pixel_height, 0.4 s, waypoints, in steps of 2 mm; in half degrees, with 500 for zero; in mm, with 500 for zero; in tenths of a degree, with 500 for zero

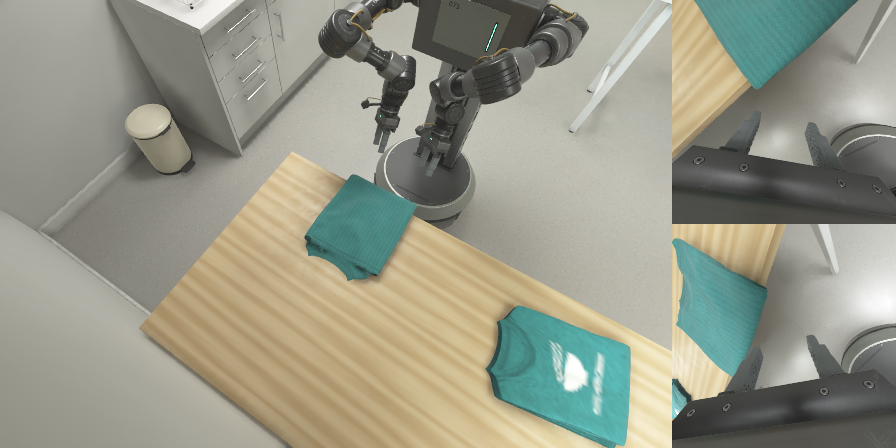R 145 1078 878, -21 86 -47, -16 44 88, 62. L 303 1079 777, -25 85 -46, -15 44 89, 62. Base. Camera 1937, -1 89 46, 100 1 0

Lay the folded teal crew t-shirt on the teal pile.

R372157416477535500504 L418180415478535501504 B500500500
